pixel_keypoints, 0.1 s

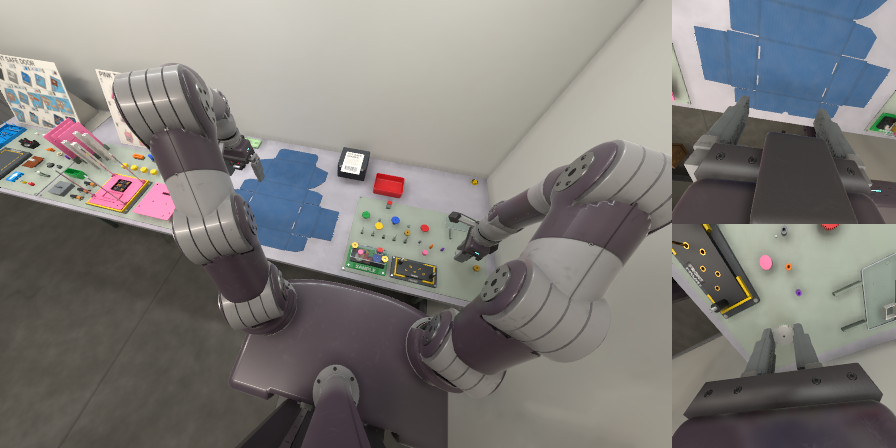R 400 94 714, 0 50 87, 49 -76 43, 28. L -289 -162 715, 0 50 87, 97 21 -12, 94. Base. Camera 753, 0 -50 -87

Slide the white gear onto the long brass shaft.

R631516456609547470611539454 L394378500426428500393418500 B500500500
